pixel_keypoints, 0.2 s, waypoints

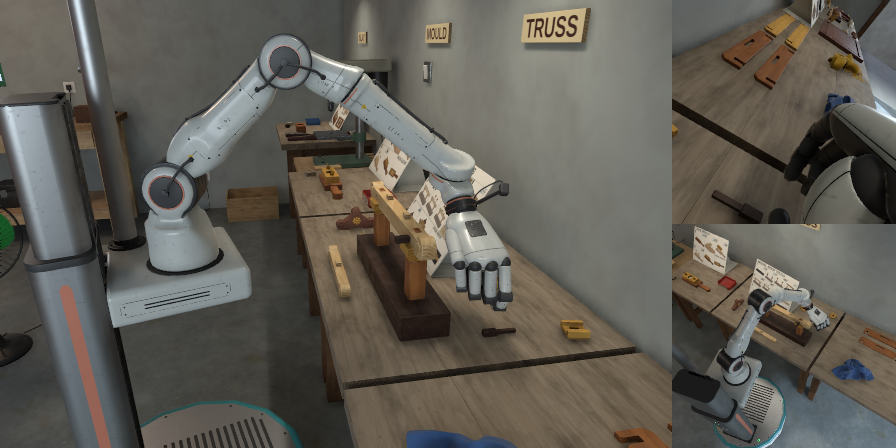R 316 165 984, 11 94 33, 13 32 -94, 19, tips 24 38 154, 24 95 156, 9 62 106, -14 57 94, -31 55 85. Base. Camera 592, -2 -93 -36

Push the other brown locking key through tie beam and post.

R649546505645616508654633502t500501499i499500500m500500500r500500500l500500500 B500500500
